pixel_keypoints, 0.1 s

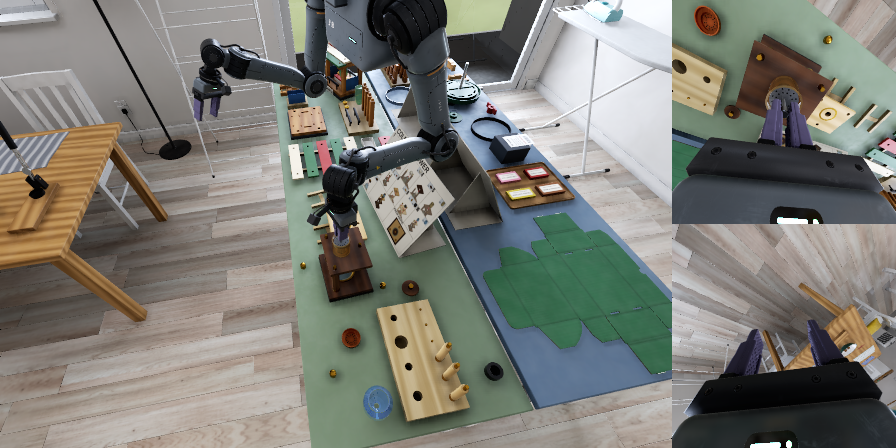R -465 -394 1110, -36 70 62, -43 46 -77, 64. L 15 28 910, 3 63 78, -48 -67 56, 11. Base. Camera 974, -3 -62 -78

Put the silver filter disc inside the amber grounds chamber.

R374286500 L503474505502510501506517508 B500500500
